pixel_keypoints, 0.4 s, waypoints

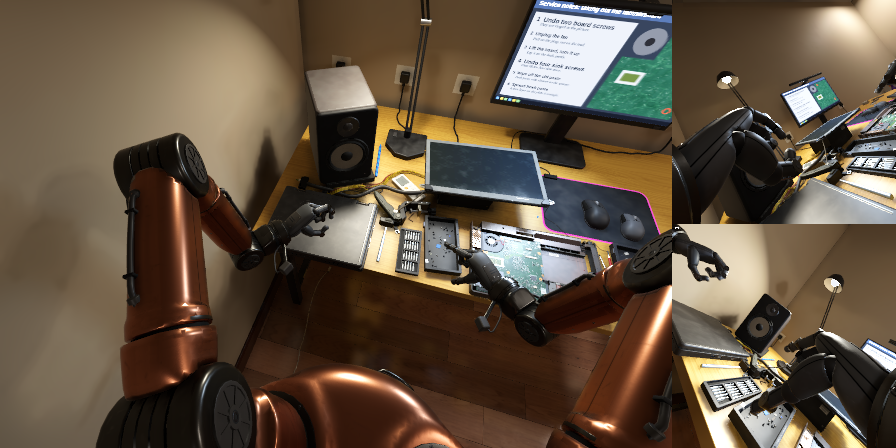R 276 93 786, -45 2 89, -22 -97 -9, 56, tips 13 -7 104, 13 86 105, 5 36 62, -8 33 56. L -12 -4 810, 77 13 63, -39 87 30, 9, tips 14 -24 90, 15 -55 91, 5 -36 63, -9 -34 56. Camera 836, 0 -58 -81

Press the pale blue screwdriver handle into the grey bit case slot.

R626573535604579543590546541t500500500i500500500m500500500r500500500 L488489541511512560521500555t500501500i500499500m500500500r500500500
